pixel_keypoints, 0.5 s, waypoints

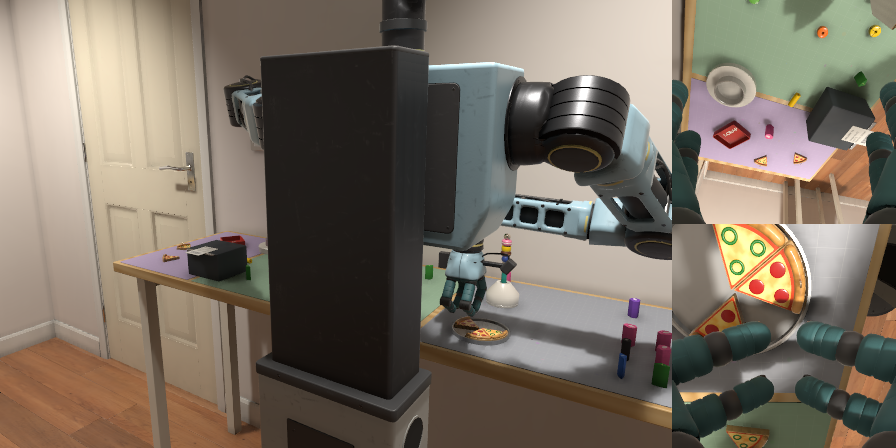R 249 180 990, 0 98 20, -52 17 -84, 12, tips 19 -14 109, 19 14 109, -19 14 109, -19 -14 109. L -65 -175 1404, -16 95 26, -24 22 -94, 112, tips 19 66 131, 19 -66 131, -19 -66 131, -19 66 131. Base. Camera 1245, -1 -97 -22

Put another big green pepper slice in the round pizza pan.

R559515614563593605552595625t500500500i500500500m500500500r500500500 L482339501469408501482401501 B500500500
